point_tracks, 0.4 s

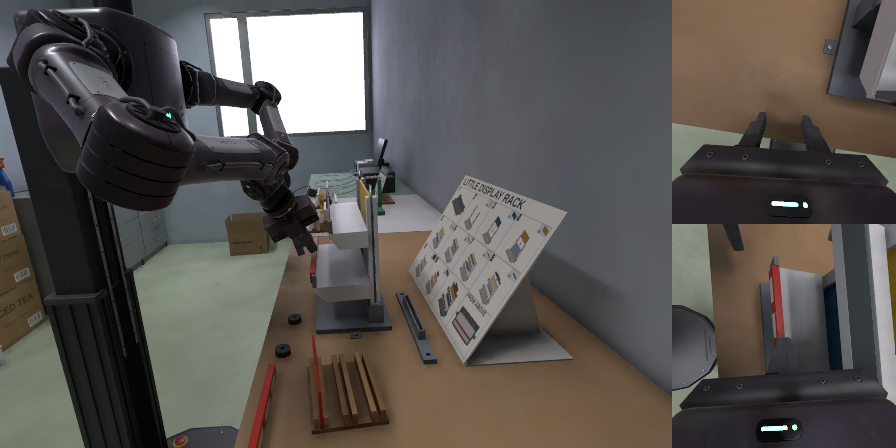R -57 51 858, 42 66 62, 88 -47 -10, 0. L -105 70 1096, 30 91 28, 12 26 -96, 50. Base. Camera 416, -5 -96 -26
0: (284.1, 209.7, 0.783)
1: (306.7, 247.1, 0.859)
2: (314.3, 243.1, 0.857)
10: (285.4, 209.2, 1.062)
11: (299.5, 250.7, 1.062)
12: (299.0, 243.0, 1.129)
base: (0.000, 0.000, 0.000)

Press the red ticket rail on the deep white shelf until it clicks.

0: (284.3, 214.4, 0.785)
1: (306.8, 251.3, 0.861)
2: (314.4, 247.3, 0.859)
10: (285.4, 209.2, 1.062)
11: (299.5, 250.7, 1.062)
12: (298.9, 243.0, 1.129)
